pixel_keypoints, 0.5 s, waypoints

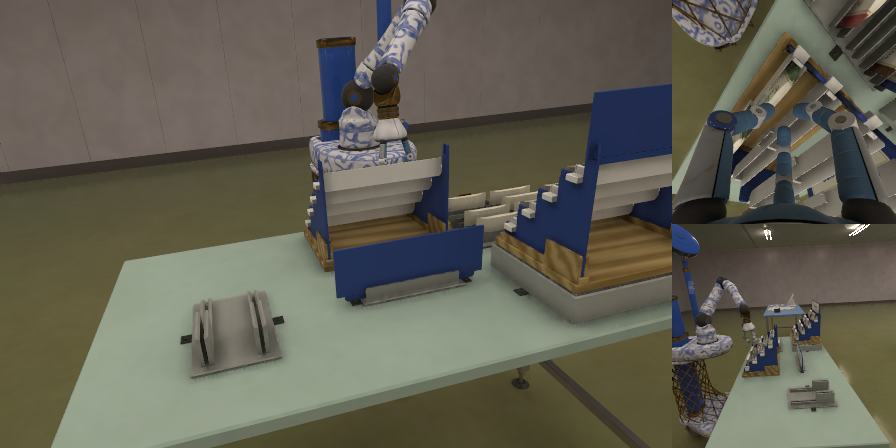R 160 -144 1266, 12 96 26, 41 19 -89, 25, tips 0 -21 146, 18 10 147, -18 10 147. Base. Camera 492, -7 -93 -36

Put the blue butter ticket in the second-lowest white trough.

R578354512576418509587417527t500502499i497498499m503498499
